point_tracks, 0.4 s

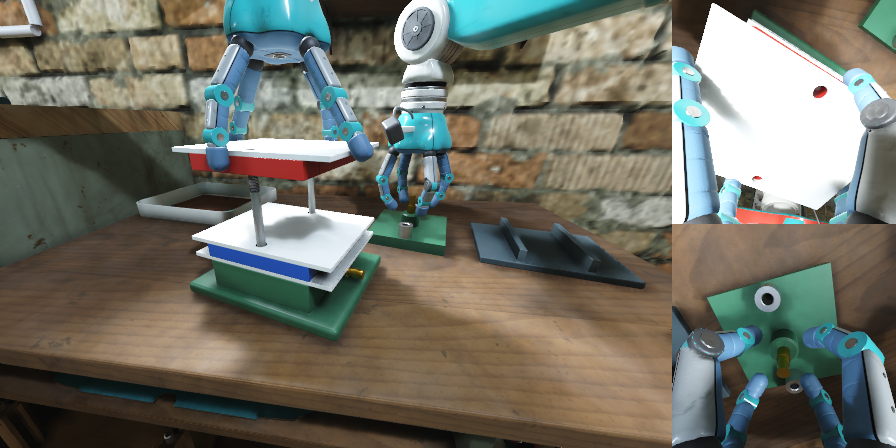R 118 -35 398, 0 93 38, -13 -37 92, 50, tips 0 -33 123, 30 0 123, 0 30 123, -30 0 123. L -48 -72 243, 0 93 37, 63 -28 73, 119, tips 0 67 124, 87 0 116, 0 -66 124, -86 0 117. Base. Head 10 22. Camera 171, 0 -93 -38
0: (420.6, 116.6, 0.353)
1: (420.9, 207.4, 0.366)
2: (402.8, 194.2, 0.430)
3: (0.000, -0.033, 0.123)
4: (0.030, 0.000, 0.123)
5: (0.000, 0.030, 0.123)
6: (-0.030, 0.000, 0.123)
10: (274.3, -12.9, 0.199)
11: (331.4, 143.2, 0.294)
12: (213.5, 153.8, 0.193)
13: (0.000, 0.067, 0.124)
14: (0.087, 0.000, 0.116)
15: (0.000, -0.066, 0.124)
16: (-0.086, 0.000, 0.117)
base: (0.000, 0.000, 0.000)
head: (0.176, 0.383)

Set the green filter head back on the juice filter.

0: (418.9, 132.6, 0.360)
1: (416.6, 218.7, 0.382)
2: (403.7, 207.7, 0.429)
3: (0.000, -0.023, 0.121)
4: (0.016, 0.000, 0.120)
5: (0.000, 0.018, 0.120)
6: (-0.017, 0.000, 0.119)
10: (274.3, -13.7, 0.199)
11: (327.2, 143.1, 0.288)
12: (222.9, 152.3, 0.198)
13: (0.000, 0.051, 0.127)
14: (0.086, 0.000, 0.117)
15: (0.000, -0.044, 0.127)
16: (-0.086, 0.000, 0.116)
